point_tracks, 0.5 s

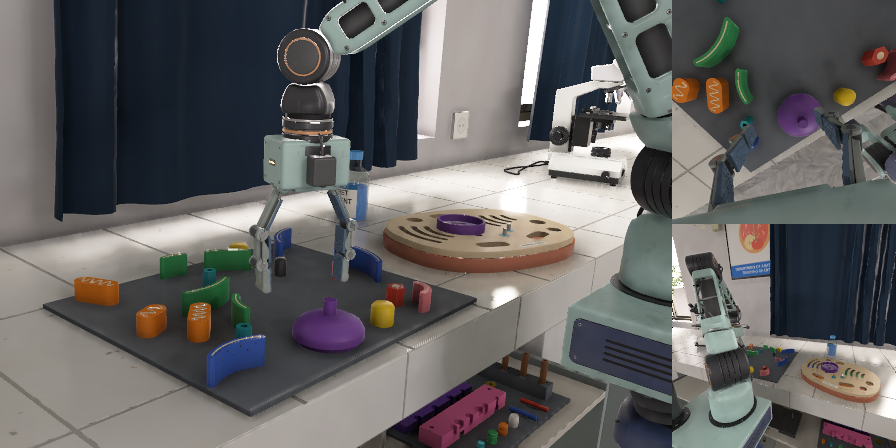R -43 66 929, -4 97 25, 87 -9 48, 100. Base. Camera 400, 5 -97 -25
0: (304.9, 184.1, 0.899)
1: (260.2, 279.0, 0.901)
2: (341.8, 267.7, 0.958)
base: (0.000, 0.000, 0.000)

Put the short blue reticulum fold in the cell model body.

0: (248.6, 211.5, 0.802)
1: (205.5, 322.7, 0.789)
2: (284.1, 298.3, 0.875)
